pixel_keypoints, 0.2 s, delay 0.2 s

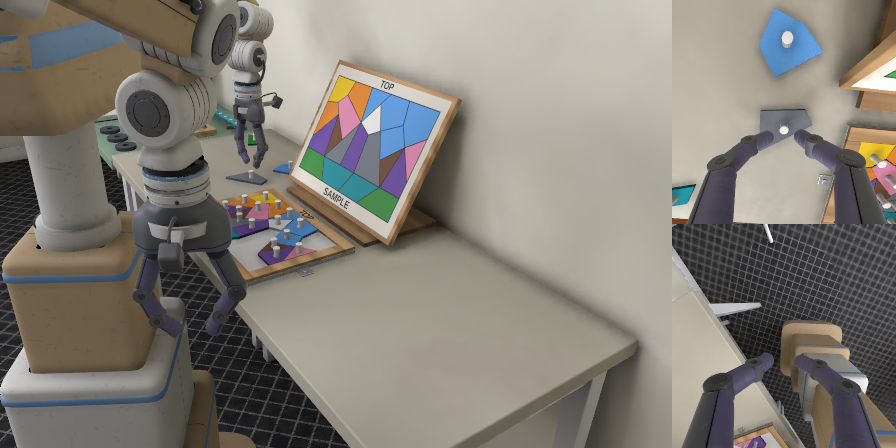R -150 104 611, -2 89 46, -100 2 -8, 23, tips 0 -20 146, 0 20 146. L -196 -149 1341, -2 89 45, 66 35 -66, 23, tips 0 20 146, 0 -20 146. Base. Camera 528, 2 -89 -45

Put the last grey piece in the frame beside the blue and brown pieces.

R346495500t500500500i500500500 L413333503421412501409404504t500500500i500500500 B500500500
